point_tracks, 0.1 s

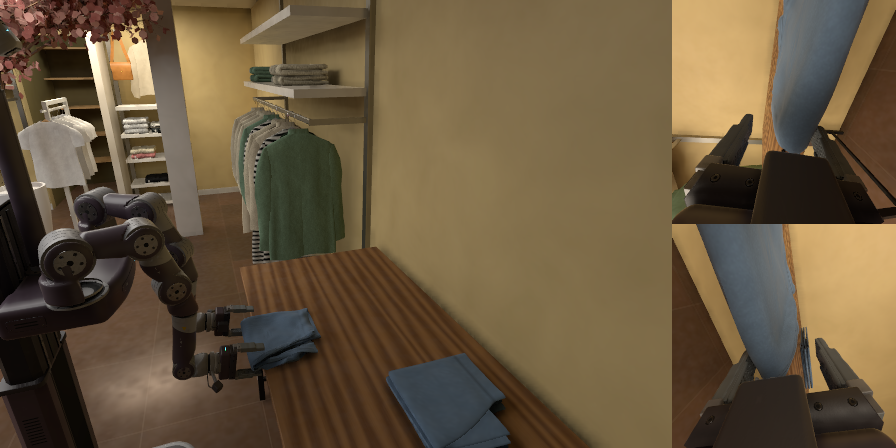R -246 433 1262, 94 4 35, 15 -94 -31, 85. L -321 357 1463, 94 4 35, -16 94 30, 85. Base. Camera 877, -1 -93 -36
0: (219.1, 361.8, 1.220)
1: (256.6, 372.2, 1.278)
2: (259.6, 344.7, 1.246)
10: (214.5, 320.7, 1.421)
11: (247.0, 331.4, 1.478)
12: (249.5, 306.9, 1.447)
base: (0.000, 0.000, 0.000)

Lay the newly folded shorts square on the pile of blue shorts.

0: (218.9, 361.9, 1.220)
1: (256.4, 371.8, 1.277)
2: (259.4, 345.3, 1.246)
10: (214.2, 320.8, 1.420)
11: (246.8, 331.0, 1.477)
12: (249.2, 307.4, 1.447)
